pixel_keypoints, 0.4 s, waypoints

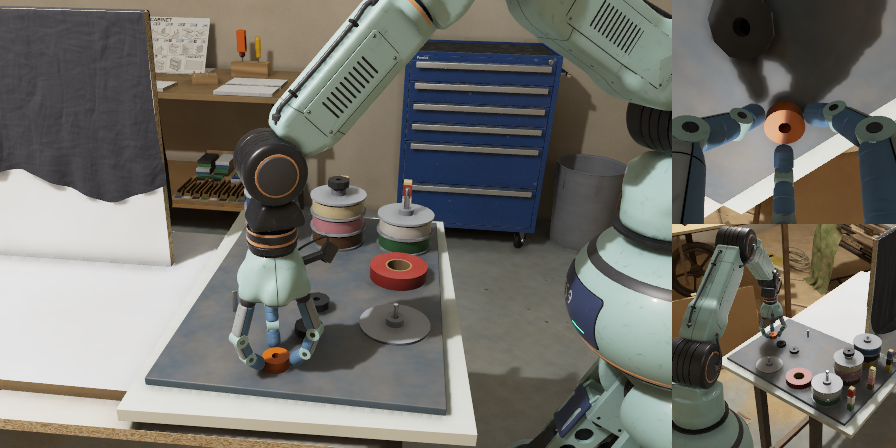R -78 164 774, -1 91 41, 20 40 -89, 38, tips 0 -26 146, 24 14 146, -24 13 146. Base. Camera 554, 2 -91 -41

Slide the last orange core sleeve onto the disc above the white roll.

R437571503438679491441705516t500506500i495497500m505497500 B500500500
